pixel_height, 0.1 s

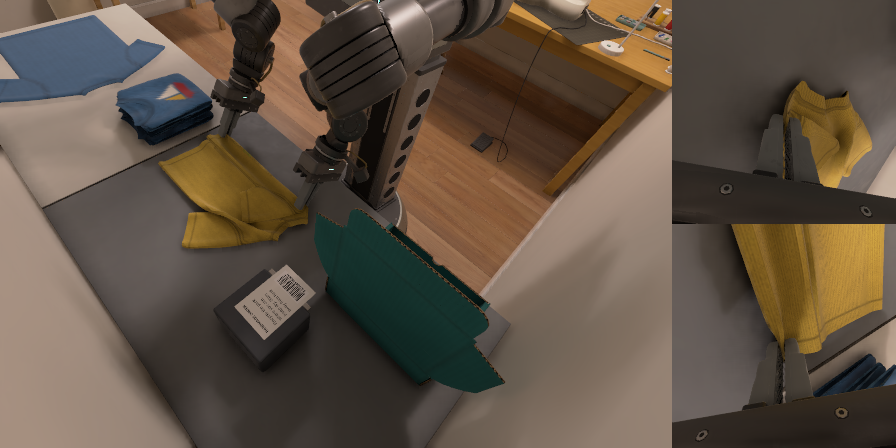R -222 599 679, -38 85 -37, -61 -53 -59, 5. L -15 600 466, -38 85 -37, -61 -53 -59, 4. Base. Camera 625, 8 82 57, 99 -10 0

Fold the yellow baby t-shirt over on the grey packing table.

R225131024500500500502 L302201024500500500502
